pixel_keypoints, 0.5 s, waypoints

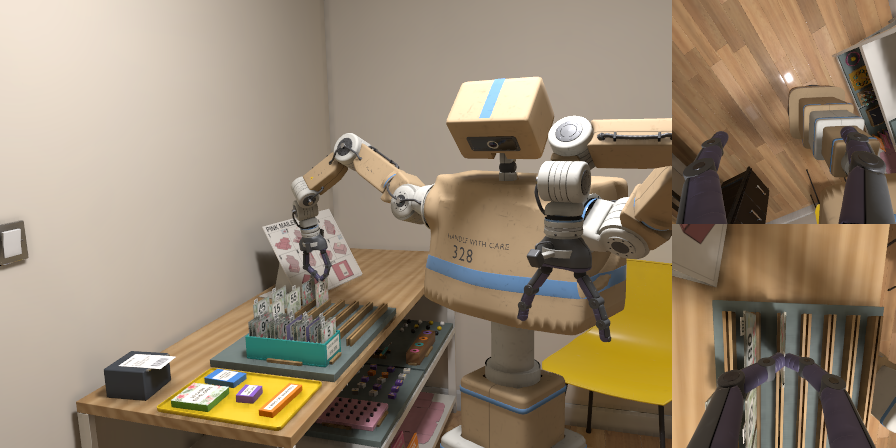R -52 171 2024, 18 93 31, 92 -5 -40, 0, tips 0 -5 144, 0 6 145. L 375 164 1043, 5 98 18, -64 -11 76, 126, tips 0 75 146, 0 -74 147. Base. Camera 659, -5 -98 -18

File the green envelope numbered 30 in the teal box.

R475497485479550485485549485t500522487i500467476 L724540500685631500765661500 B500500500
